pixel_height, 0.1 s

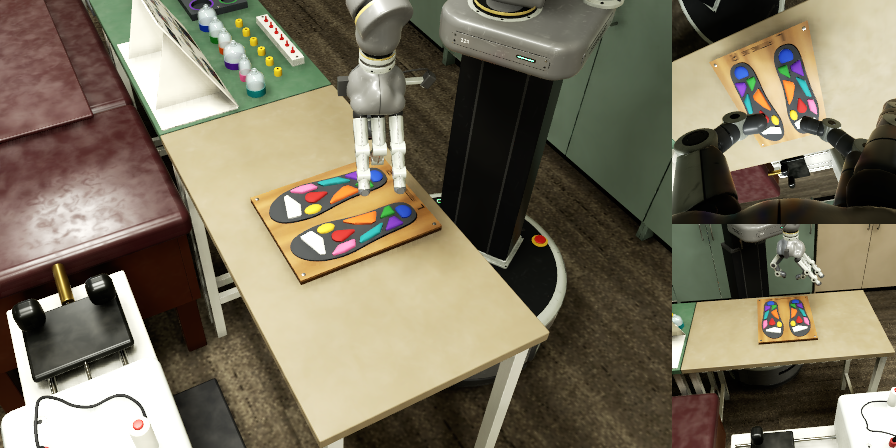R 63 795 964, 0 100 1, 8 1 -100, 40, tips 0 -33 158, 30 125 157, 0 30 160, -30 125 157. Base. Camera 986, 0 72 69, 100 1 0

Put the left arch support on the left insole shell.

done
